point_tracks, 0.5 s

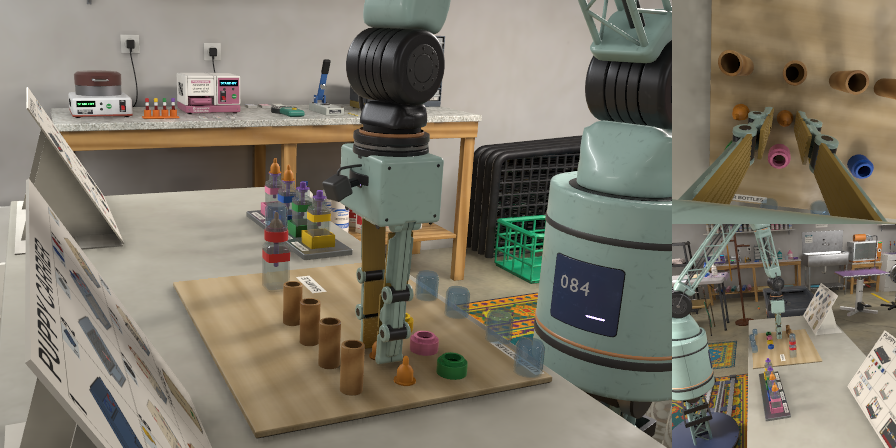R 58 143 923, -3 96 27, -39 -26 89, 35. Base. Camera 418, 3 -96 -26
0: (384.8, 245.6, 0.891)
1: (390.0, 344.3, 0.899)
2: (370.8, 327.0, 0.948)
base: (0.000, 0.000, 0.000)

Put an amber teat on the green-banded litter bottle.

0: (384.5, 245.6, 0.891)
1: (385.7, 340.7, 0.909)
2: (374.1, 330.4, 0.938)
